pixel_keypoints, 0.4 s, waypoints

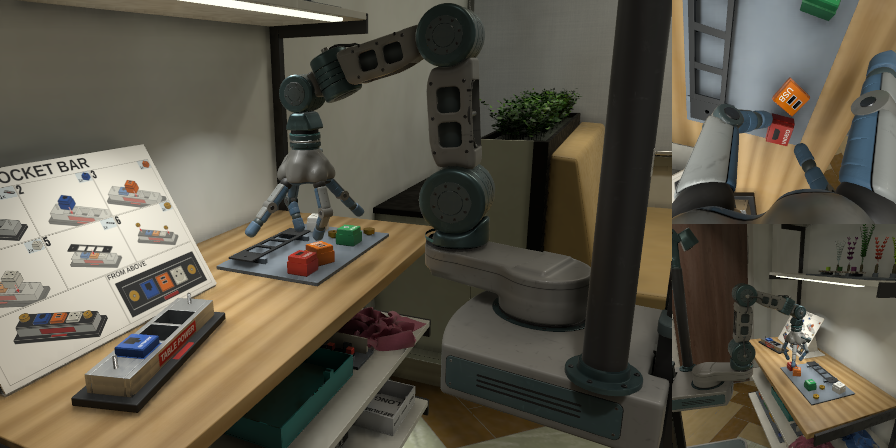R -55 8 1117, 2 97 26, 56 20 -80, 48, tips 0 -34 157, 124 0 138, 0 34 158, -124 0 138. Base. Camera 392, -2 -96 -26

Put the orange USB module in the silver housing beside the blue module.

R480416533472497533493508532t500500500i500500500m500500500r500500500 B500500500
